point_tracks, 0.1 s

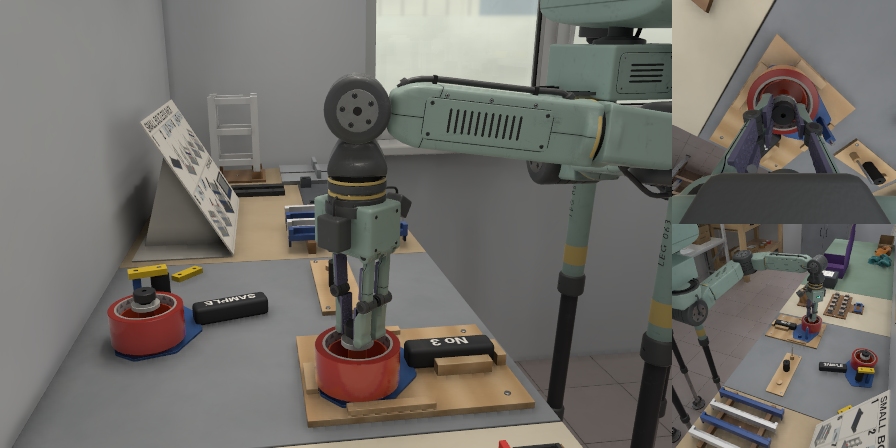R 24 113 691, 1 95 30, -72 -20 67, 27. Base. Camera 406, -1 -95 -30
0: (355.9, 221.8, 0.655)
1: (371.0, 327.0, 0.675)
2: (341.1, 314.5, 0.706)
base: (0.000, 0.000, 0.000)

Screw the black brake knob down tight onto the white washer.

0: (355.9, 222.6, 0.655)
1: (360.9, 328.7, 0.673)
2: (350.6, 314.5, 0.708)
